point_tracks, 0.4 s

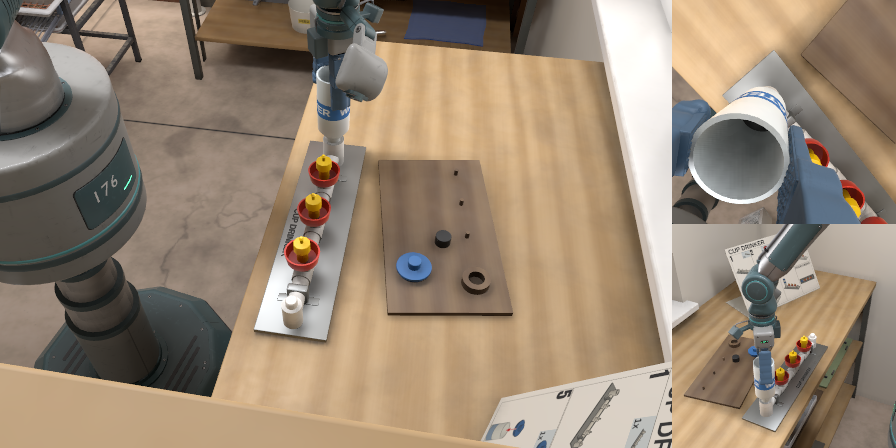R 5 -204 1016, 1 66 75, 41 68 -61, 58. Base. Camera 795, 0 -66 -75
0: (337.4, 34.4, 0.926)
1: (328.7, 86.2, 1.040)
2: (348.1, 112.6, 0.993)
base: (0.000, 0.000, 0.000)

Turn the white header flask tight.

0: (338.5, 34.9, 0.927)
1: (327.3, 84.5, 1.045)
2: (349.3, 115.9, 0.989)
